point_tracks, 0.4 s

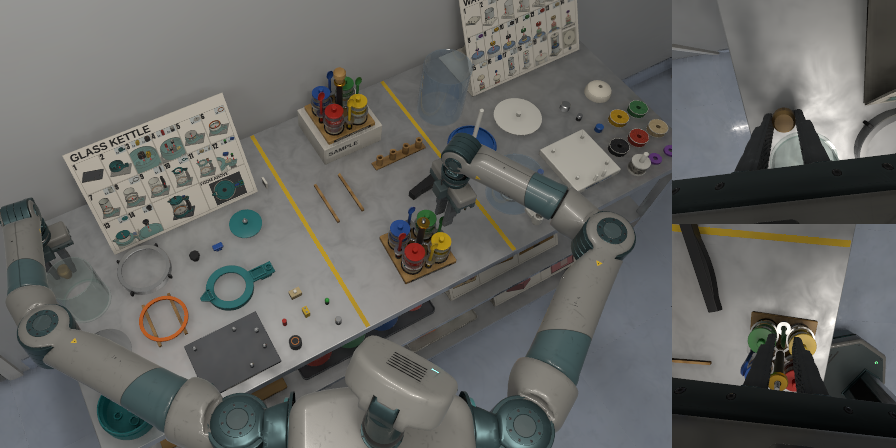R 270 -21 1609, 0 51 86, 42 78 -46, 25. L -701 119 1657, 1 52 86, 88 -42 24, 32. Base. Camera 2291, 0 -51 -86
0: (450.5, 188.0, 1.506)
1: (438.4, 207.6, 1.619)
2: (447.5, 221.7, 1.599)
10: (44.3, 246.7, 1.554)
11: (72.7, 265.0, 1.663)
12: (52.9, 273.8, 1.650)
base: (0.000, 0.000, 0.000)

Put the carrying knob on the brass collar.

0: (477.5, 181.5, 1.445)
1: (463.0, 202.3, 1.559)
2: (472.8, 216.9, 1.538)
10: (43.4, 245.4, 1.549)
11: (70.2, 264.5, 1.657)
12: (53.5, 271.9, 1.647)
